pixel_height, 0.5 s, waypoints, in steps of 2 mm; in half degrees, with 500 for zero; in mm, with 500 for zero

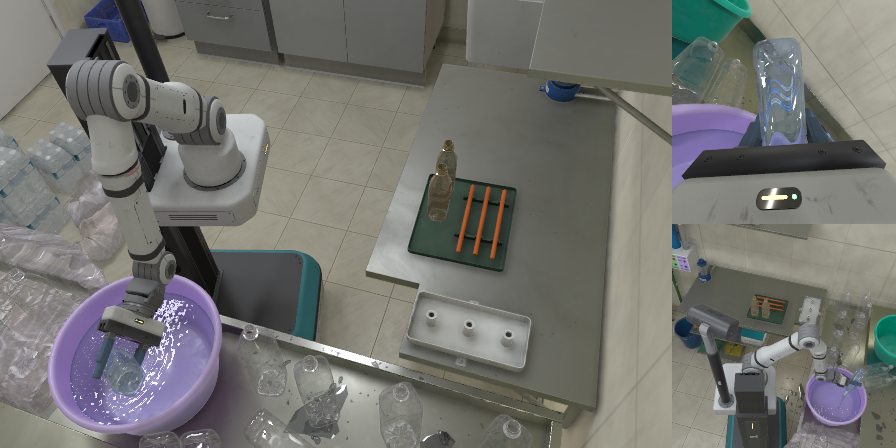R -493 951 425, -22 22 -95, -66 -75 -2, 50. Camera 1892, -6 78 63, 100 8 0

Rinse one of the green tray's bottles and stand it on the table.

R110376472480508461497
